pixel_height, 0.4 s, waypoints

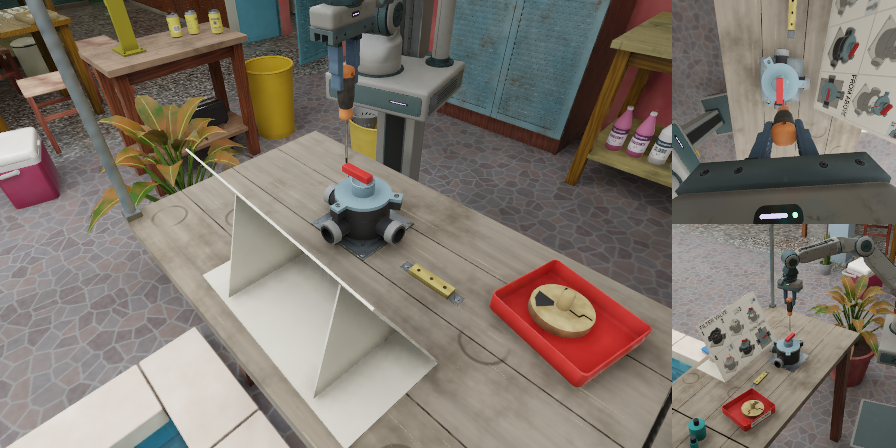R 7 260 698, 0 100 1, -65 0 -76, 30. Camera 581, -2 65 76, 100 3 0

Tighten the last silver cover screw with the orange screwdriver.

R350071321500400500490
